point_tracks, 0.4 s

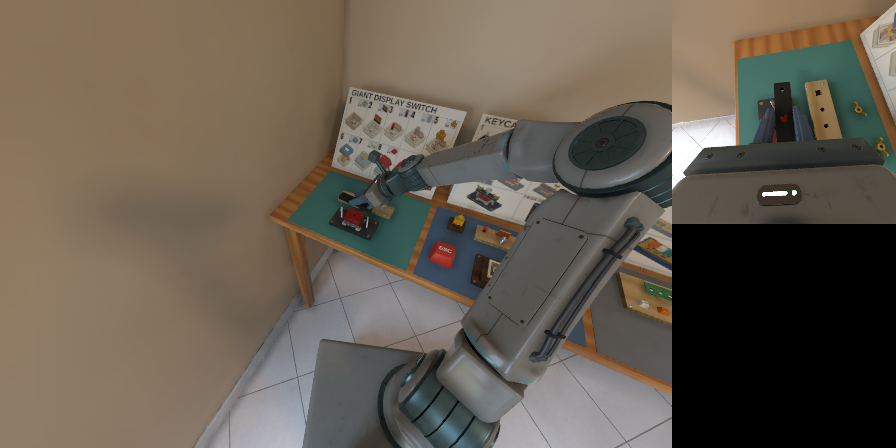R 63 -78 771, -59 20 79, 53 -64 56, 25. Base. Camera 634, 0 -65 -76
0: (383.9, 185.8, 0.677)
1: (351.8, 202.4, 0.759)
2: (358.8, 193.9, 0.784)
base: (0.000, 0.000, 0.000)

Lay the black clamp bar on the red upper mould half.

0: (386.2, 189.0, 0.689)
1: (355.4, 203.6, 0.773)
2: (358.1, 199.7, 0.785)
